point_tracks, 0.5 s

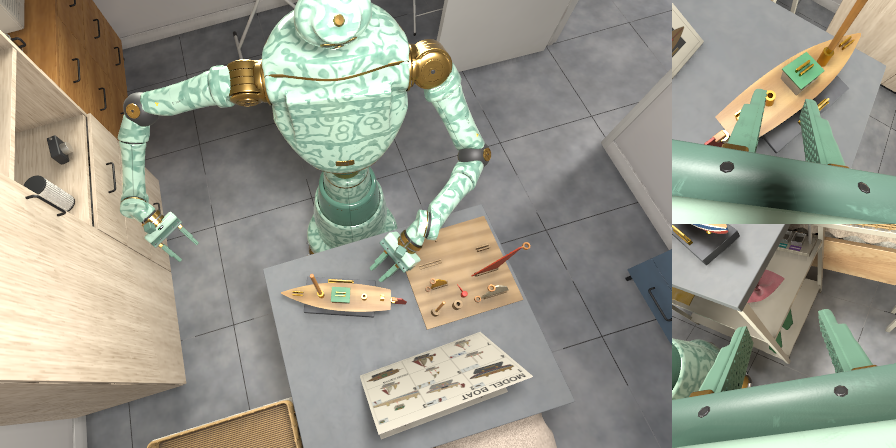R -482 84 1322, 64 69 34, -65 72 -24, 62. L 126 143 1208, -58 67 46, -58 -74 34, 33. Base. Camera 1414, -7 -37 -93
0: (156.3, 223.2, 1.281)
1: (194.9, 239.6, 1.332)
2: (176.1, 258.4, 1.312)
10: (404.7, 245.0, 1.153)
11: (372.3, 264.5, 1.217)
12: (383.4, 278.4, 1.199)
base: (0.000, 0.000, 0.000)

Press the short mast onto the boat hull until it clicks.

0: (156.4, 223.2, 1.281)
1: (195.0, 239.6, 1.332)
2: (176.1, 258.3, 1.312)
10: (441.0, 246.4, 1.186)
11: (411.5, 272.0, 1.241)
12: (426.9, 283.2, 1.225)
